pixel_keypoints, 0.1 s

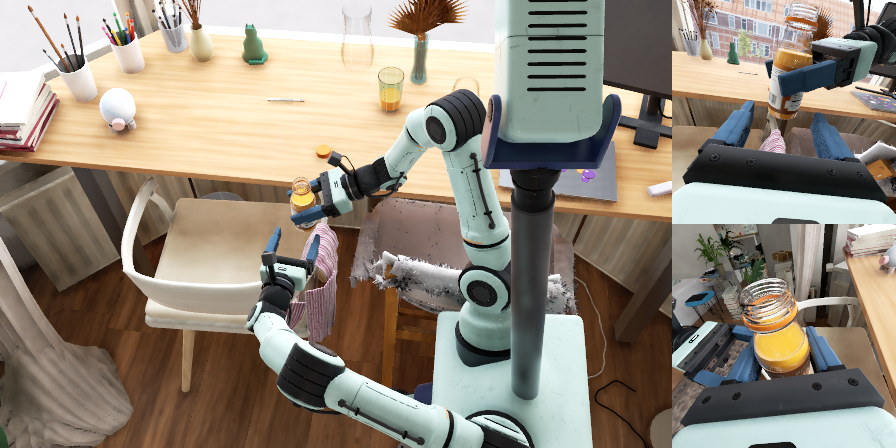R -89 -39 1496, -92 33 22, -14 -80 59, 60. L -87 32 1493, 24 -74 63, 97 17 -17, 80. Camera 1341, -4 -59 -81

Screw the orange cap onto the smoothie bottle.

R508446500461491502458455498 L447576505
